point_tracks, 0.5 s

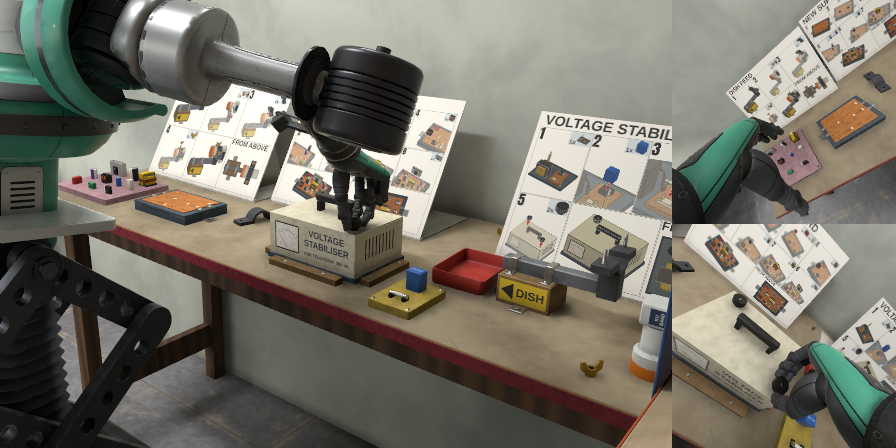R 31 -7 1170, -1 95 31, 59 -24 77, 21, tips 15 27 125, 24 64 126, 6 63 125, -10 40 66, -21 39 59. L -544 -280 1480, -1 95 32, -64 24 -73, 96, tips 15 12 123, 21 -106 124, 4 -106 125, -13 -107 122, -28 -104 102. Base. Camera 1192, 1 -95 -32
0: (354.5, 148.8, 1.132)
1: (346.2, 221.5, 1.154)
2: (360.1, 215.7, 1.185)
3: (0.015, 0.027, 0.125)
4: (0.024, 0.064, 0.126)
5: (0.006, 0.063, 0.125)
6: (-0.010, 0.040, 0.066)
7: (-0.021, 0.039, 0.059)
10: (75.1, 34.4, 1.442)
11: (55.9, 95.1, 1.437)
12: (105.0, 89.8, 1.522)
13: (0.015, 0.012, 0.123)
14: (0.021, -0.106, 0.124)
15: (0.004, -0.106, 0.125)
16: (-0.013, -0.107, 0.122)
17: (-0.028, -0.104, 0.102)
base: (0.000, 0.000, 0.000)

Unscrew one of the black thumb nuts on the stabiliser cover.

0: (354.4, 149.4, 1.131)
1: (354.8, 221.2, 1.159)
2: (351.5, 217.1, 1.180)
3: (0.016, 0.043, 0.121)
4: (0.023, 0.057, 0.124)
5: (0.006, 0.055, 0.122)
6: (-0.010, 0.040, 0.061)
7: (-0.020, 0.039, 0.056)
10: (75.1, 34.5, 1.442)
11: (55.8, 95.2, 1.438)
12: (104.9, 89.9, 1.523)
